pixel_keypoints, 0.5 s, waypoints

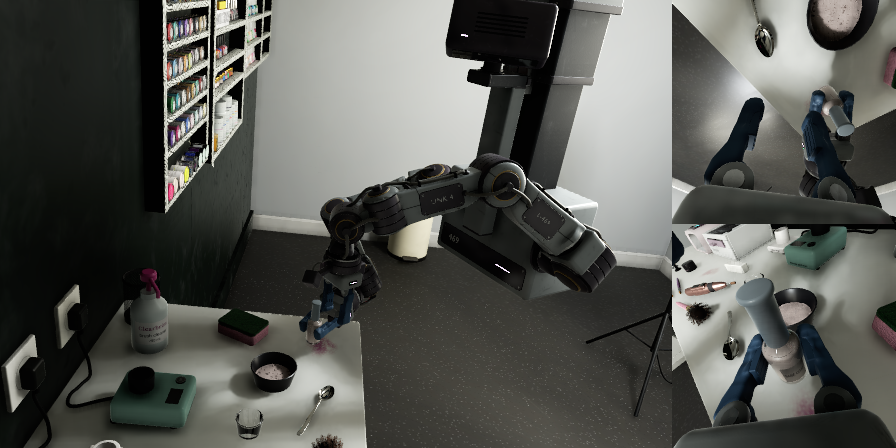R -47 212 1151, -63 48 -61, -77 -32 55, 23. L -1 161 1058, -11 92 38, -59 -37 71, 36. Base. Camera 718, 11 -92 -39

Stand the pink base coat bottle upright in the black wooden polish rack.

R495523589452553621448548613 L542521453518605444548619465 B500500500
